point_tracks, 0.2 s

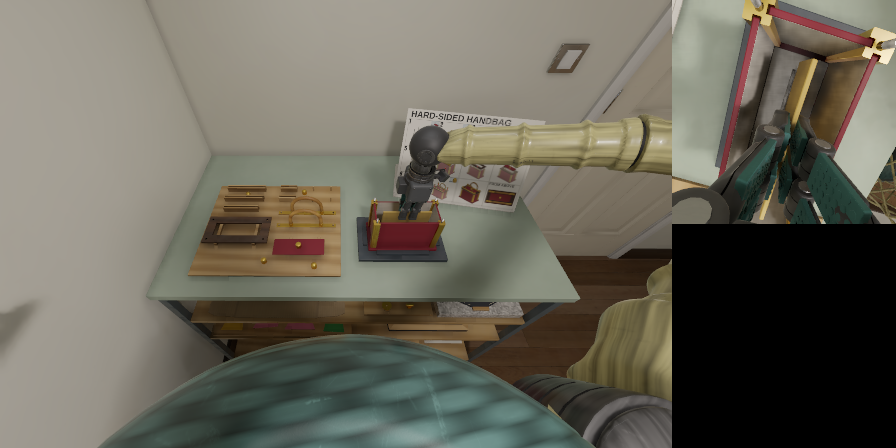R 205 -31 788, 0 61 80, 0 80 -61, 3. Base. Head -10 51. Camera 726, 0 -63 -78
0: (416.5, 181.9, 0.693)
1: (405.9, 209.0, 0.796)
2: (407.2, 215.3, 0.781)
base: (0.000, 0.000, 0.000)
head: (-0.173, 0.889)

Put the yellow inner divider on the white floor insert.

0: (416.2, 183.1, 0.695)
1: (406.0, 210.2, 0.797)
2: (407.1, 215.7, 0.785)
